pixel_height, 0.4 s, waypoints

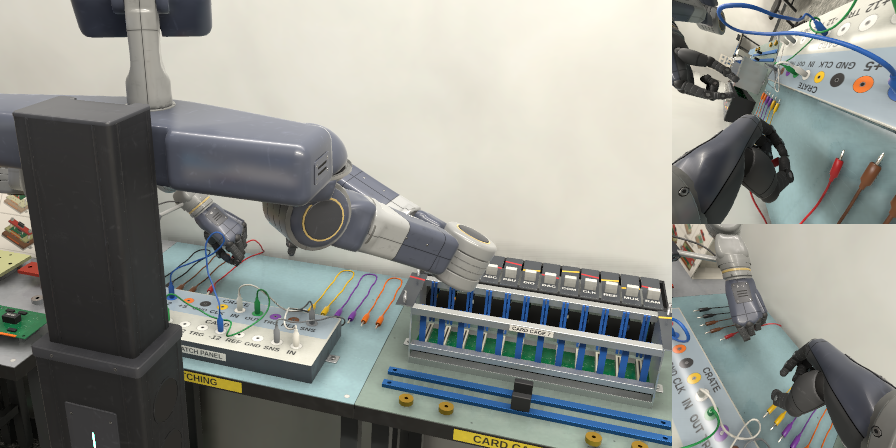R -85 628 1364, -17 98 -3, -17 0 99, 12, tips 15 28 124, 15 66 125, 7 43 74, -10 40 66, -21 39 60. L -220 721 1465, 21 94 25, -79 2 61, 0, tips 18 -38 106, 19 -51 108, 7 -45 63, -10 -42 56, -22 -42 51. Base. Camera 787, 0 39 92, 100 -1 0

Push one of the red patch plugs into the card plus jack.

R288240157495501512499t500500500i500500500m500500500r500500500l500500500 L237253081516524485500t500495498i501505496m500500500r500500500l500500500
